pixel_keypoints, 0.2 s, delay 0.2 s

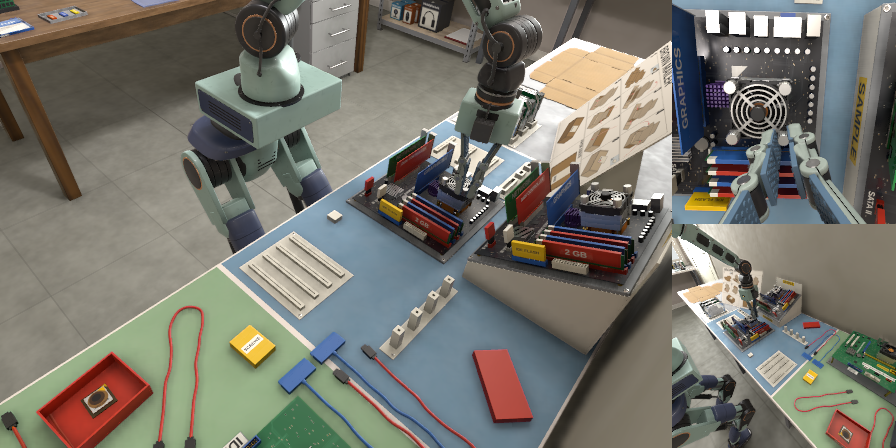R 256 -76 879, -5 72 69, 90 34 -29, 11. Base. Camera 630, 5 -73 -69

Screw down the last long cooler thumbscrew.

R645362500627436503631445497 B500500500
